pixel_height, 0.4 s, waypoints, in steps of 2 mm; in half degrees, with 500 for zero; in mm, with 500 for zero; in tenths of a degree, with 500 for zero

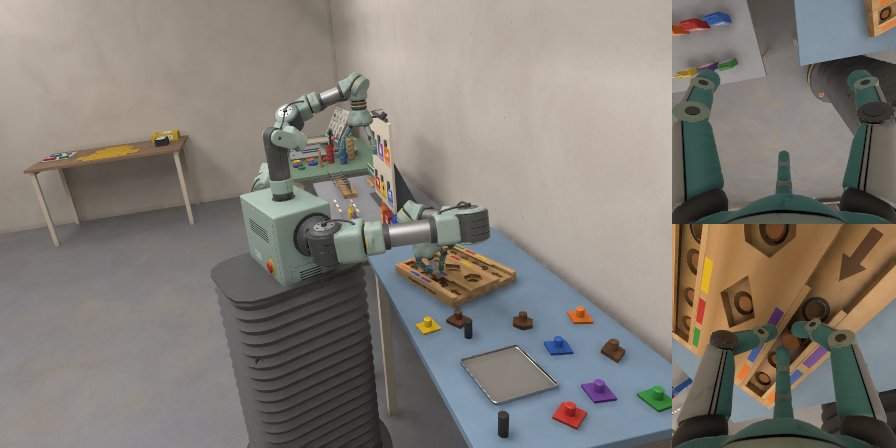R 249 772 1434, 31 94 17, -82 35 -45, 22, tips 0 -17 145, 18 8 146, -18 9 146. L 56 433 1855, 0 100 0, 49 0 -87, 142, tips 0 82 147, 71 -41 147, -71 -41 147. Base. Camera 1648, -4 37 93, 99 11 0

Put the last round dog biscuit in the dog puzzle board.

R436272434500500500485t500500499i496499499m504499499 L362147608 B500500500
